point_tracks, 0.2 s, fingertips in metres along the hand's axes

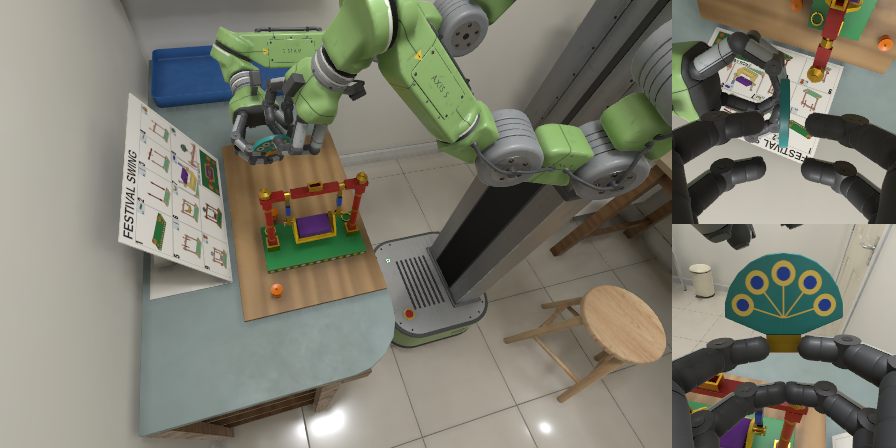R -124 -122 649, 34 92 -19, -89 24 -39, 17, tips 18 -16 130, 18 17 130, -18 7 130, -18 -5 130. L -94 -154 578, -56 34 75, 33 93 -18, 26, tips 18 21 131, 18 -21 131, -18 -20 130, -18 21 130. Base. Camera 813, 8 -54 -84
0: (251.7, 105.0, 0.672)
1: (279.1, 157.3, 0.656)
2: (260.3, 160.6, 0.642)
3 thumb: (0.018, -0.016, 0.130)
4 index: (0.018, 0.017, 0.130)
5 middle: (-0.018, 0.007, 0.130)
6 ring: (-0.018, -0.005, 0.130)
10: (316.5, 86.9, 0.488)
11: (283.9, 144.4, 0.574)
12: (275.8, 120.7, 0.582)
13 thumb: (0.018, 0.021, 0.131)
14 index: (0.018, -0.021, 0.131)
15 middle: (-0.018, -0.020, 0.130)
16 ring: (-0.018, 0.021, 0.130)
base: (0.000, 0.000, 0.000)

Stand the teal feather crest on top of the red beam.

0: (251.7, 105.2, 0.672)
1: (275.4, 158.1, 0.653)
2: (264.2, 160.0, 0.644)
3 thumb: (0.018, -0.011, 0.128)
4 index: (0.018, 0.009, 0.127)
5 middle: (-0.018, 0.001, 0.126)
6 ring: (-0.018, 0.002, 0.127)
10: (311.1, 94.3, 0.500)
11: (279.8, 149.5, 0.586)
12: (272.0, 126.2, 0.594)
16 ring: (-0.018, 0.020, 0.130)
